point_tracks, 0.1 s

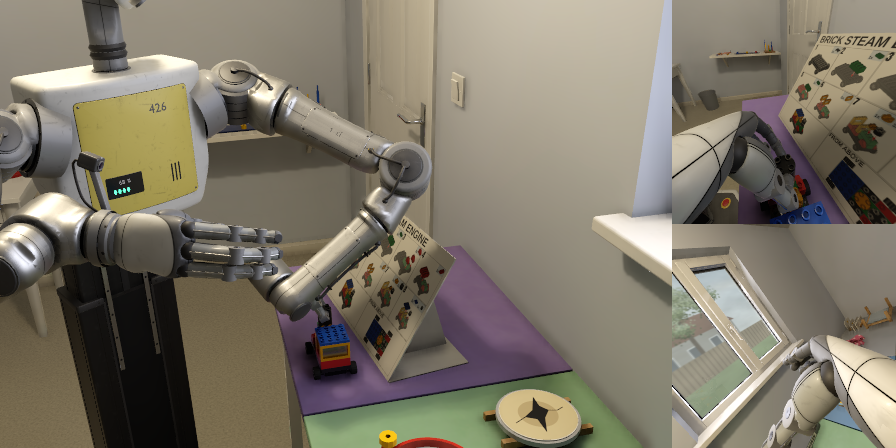R -105 13 791, 85 1 52, 51 16 -84, 104, tips 9 -10 133, 25 112 135, 7 113 135, -11 113 131. L -25 196 1495, 56 71 42, 22 37 -90, 14, tips 16 -30 122, 19 -72 123, 7 -49 67, -11 -47 60. Base. Camera 879, -4 -92 -40
0: (144.7, 233.7, 0.729)
1: (226.9, 225.6, 0.843)
2: (268.8, 244.1, 0.739)
3: (0.009, -0.010, 0.133)
4: (0.025, 0.112, 0.135)
5: (0.007, 0.113, 0.135)
6: (-0.011, 0.113, 0.131)
10: (292.2, 274.5, 1.444)
11: (325.4, 314.7, 1.480)
12: (322.3, 307.3, 1.510)
13: (0.016, -0.030, 0.122)
14: (0.019, -0.072, 0.123)
15: (0.007, -0.049, 0.067)
16: (-0.011, -0.047, 0.060)
base: (0.000, 0.000, 0.000)

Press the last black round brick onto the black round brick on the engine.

0: (145.1, 233.6, 0.729)
1: (227.2, 225.6, 0.843)
2: (269.2, 244.0, 0.739)
10: (292.4, 275.2, 1.445)
11: (324.8, 313.9, 1.487)
12: (323.0, 309.5, 1.505)
13: (0.019, -0.054, 0.113)
14: (0.022, -0.049, 0.112)
15: (0.007, -0.048, 0.068)
